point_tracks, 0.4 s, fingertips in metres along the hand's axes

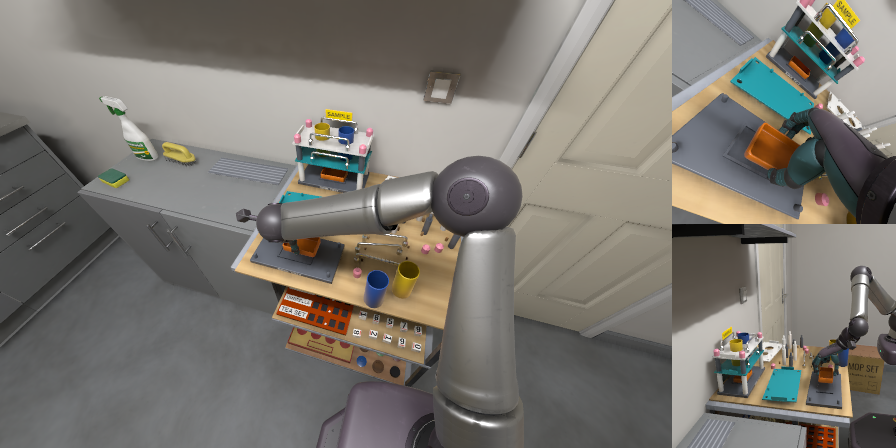R -98 47 755, 1 65 76, 28 -73 62, 56, tips 15 11 125, 24 81 125, 6 82 125, -10 42 58, -21 40 53. Base. Camera 1517, 0 -66 -75
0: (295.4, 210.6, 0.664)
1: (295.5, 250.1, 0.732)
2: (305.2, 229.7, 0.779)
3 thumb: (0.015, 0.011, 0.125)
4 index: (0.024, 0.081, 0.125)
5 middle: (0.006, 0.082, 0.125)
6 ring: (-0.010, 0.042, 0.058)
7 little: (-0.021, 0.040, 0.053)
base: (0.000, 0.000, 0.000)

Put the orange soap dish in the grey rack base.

0: (291.2, 215.5, 0.681)
1: (292.5, 251.7, 0.752)
2: (300.5, 235.3, 0.791)
3 thumb: (0.015, 0.018, 0.124)
4 index: (0.024, 0.078, 0.125)
5 middle: (0.006, 0.078, 0.125)
7 little: (-0.021, 0.040, 0.054)
